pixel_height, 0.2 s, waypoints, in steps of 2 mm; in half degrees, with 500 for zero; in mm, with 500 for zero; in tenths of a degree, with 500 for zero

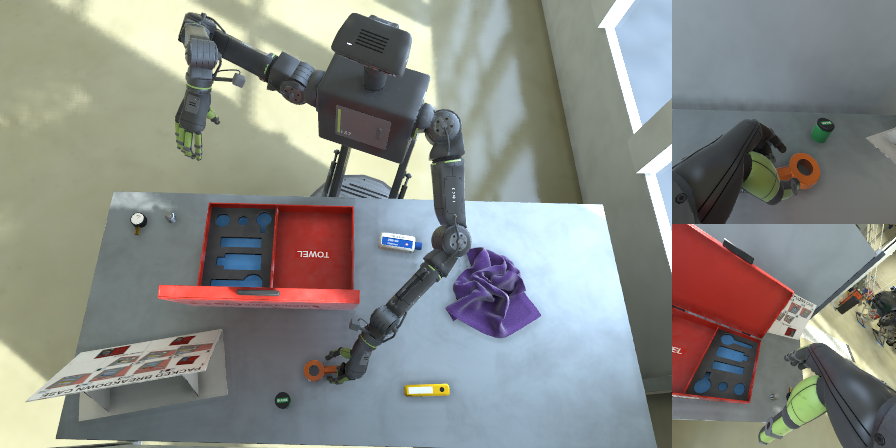R -323 1054 698, 0 100 0, -35 0 -94, 96, tips 15 -12 123, 21 106 124, 4 106 125, -13 107 122, -28 104 102. L 7 1404 153, -74 67 -4, -6 0 100, 27, tips 15 -18 124, 15 -76 125, 6 -44 74, -10 -40 66, -22 -39 59. Base. Camera 2278, 2 92 40, 100 -2 0

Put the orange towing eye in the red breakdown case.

R206137612500500500500 L329368424500500500496t500499500i501499500m500501500r501500500l501499500 B500500500
